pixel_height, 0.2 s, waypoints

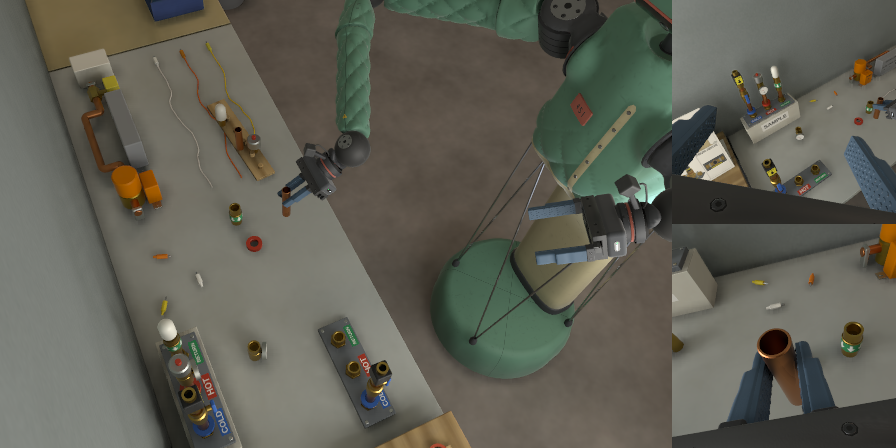R -44 1323 867, -77 52 -37, -44 0 90, 21. L 385 862 511, -92 38 2, 18 38 91, 110. Base. Camera 1523, 5 86 51, 100 -6 0

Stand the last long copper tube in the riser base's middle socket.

R294217194500495500479 L539233660500500500500 B500500500
